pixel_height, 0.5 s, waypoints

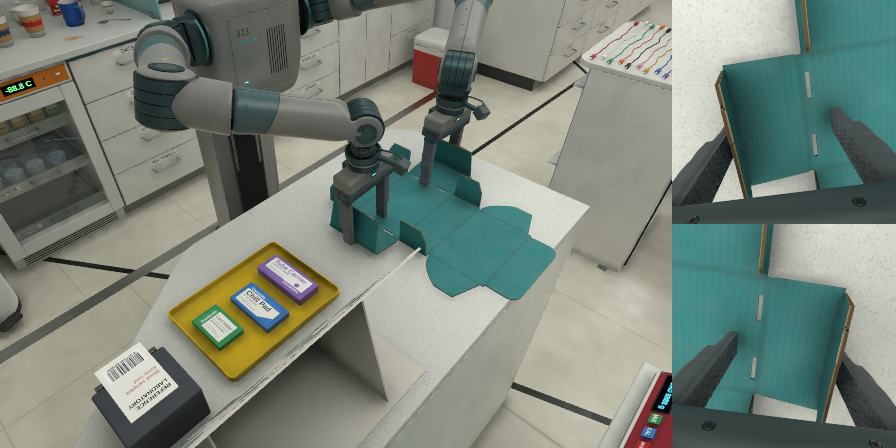R 50 696 769, 5 100 4, -69 6 -72, 97. L 237 697 961, -5 100 -4, -69 -6 -72, 97. Base. Camera 718, -1 67 74, 100 2 0

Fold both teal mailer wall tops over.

R369208057508500492499 L435161057492501507499 B500500500
